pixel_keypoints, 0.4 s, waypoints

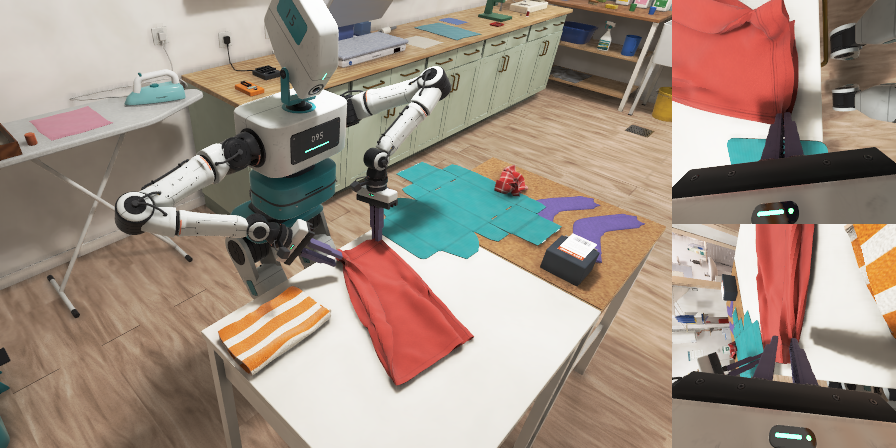R -4 101 1367, 80 35 49, -57 70 43, 22. L 133 40 1511, 4 90 43, -72 -27 64, 3. Base. Camera 1099, 3 -81 -59

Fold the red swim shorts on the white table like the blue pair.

R476519478512539484500555484 L539466500538515498541517502 B500500500
